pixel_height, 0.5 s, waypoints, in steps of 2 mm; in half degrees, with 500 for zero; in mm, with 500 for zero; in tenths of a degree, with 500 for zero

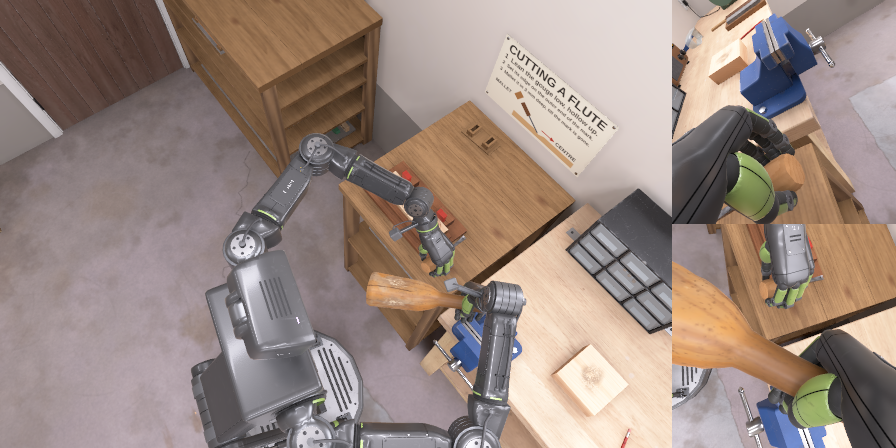R 275 1180 293, -25 89 -39, 20 44 87, 0, tips 13 52 117, 20 39 121, 5 35 117, -11 44 118, -27 47 108. L 233 1307 464, -7 99 -11, -67 3 74, 32, tips 5 -20 123, 22 -65 125, 5 -68 125, -13 -68 123, -27 -65 109. Base. Camera 2278, -2 91 42, 100 2 0

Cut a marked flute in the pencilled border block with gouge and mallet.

R458314550501500503500t509529481i497478485m499500501r500500500l500500500 L436273455506507496485t509456483i499520493m500513495r500509497l500500500 B500500500
